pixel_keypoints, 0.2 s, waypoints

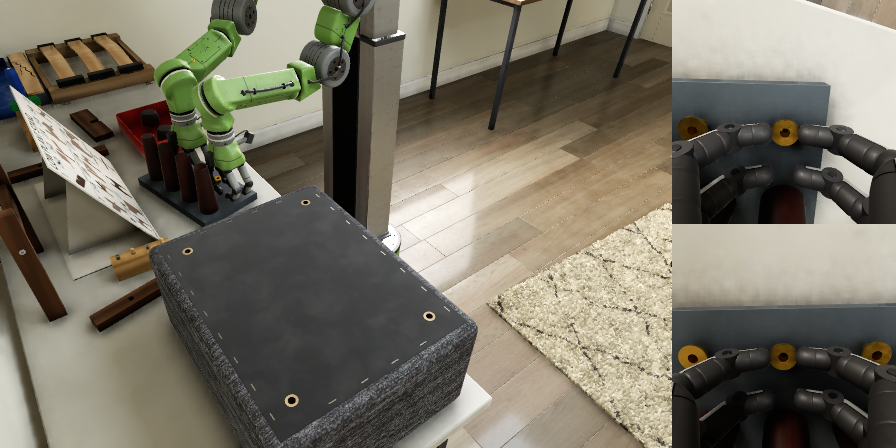R -364 -133 1286, 0 77 64, 76 42 -50, 17, tips 18 -17 131, 18 16 131, -18 15 130, -18 -15 131. L -258 -74 1214, 0 77 64, 76 42 -51, 18, tips 18 17 131, 18 -16 131, -18 -15 131, -18 16 130. Base. Camera 744, 0 -77 -64

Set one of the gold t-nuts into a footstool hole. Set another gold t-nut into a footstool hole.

R351361500355417502365427499t500498500i500502500m500495500r500505500 L388390500401459499389448502t500502500i500499500m500505500r500495500 B500500500
